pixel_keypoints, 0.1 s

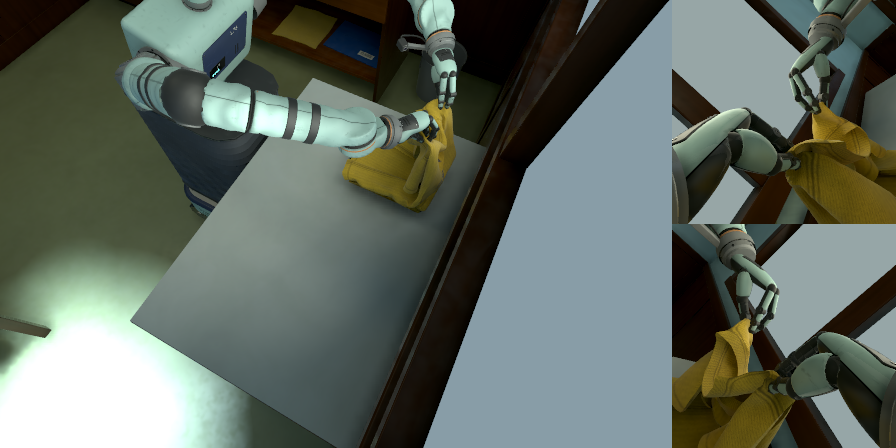R 192 -191 813, 46 21 86, 81 -49 -32, 0, tips 12 32 105, 18 44 106, 3 45 107. L 244 -277 854, 10 87 49, -15 -47 87, 0, tips 13 -32 106, 19 -44 106, 3 -43 107. Base. Camera 912, 1 -42 -91

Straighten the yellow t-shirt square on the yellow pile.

R567328506579370506588363506t508545469i496468480m501482489 L603234504598318507602321500t507455469i494532479m502518488 B500500500
